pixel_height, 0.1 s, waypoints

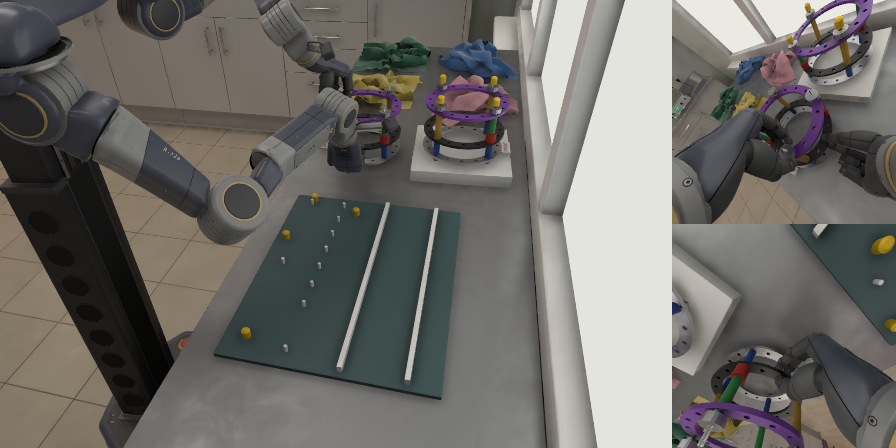R 27 588 1034, 19 31 93, -6 95 -30, 0, tips 15 39 123, 23 54 125, 6 53 126, -10 43 56, -22 42 51. L -22 500 1072, 0 100 0, -76 -1 -65, 19, tips 16 -29 125, 24 -62 126, 6 -64 125, -10 -40 63, -21 -39 57. Base. Camera 641, -3 62 79, 100 4 0

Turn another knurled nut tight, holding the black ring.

R358147052499501500500t501525489i499491497m498476482r500499500l500500500 L335106140500592499485t498493498i500502499m500501500r500499497l500499497 B500500500
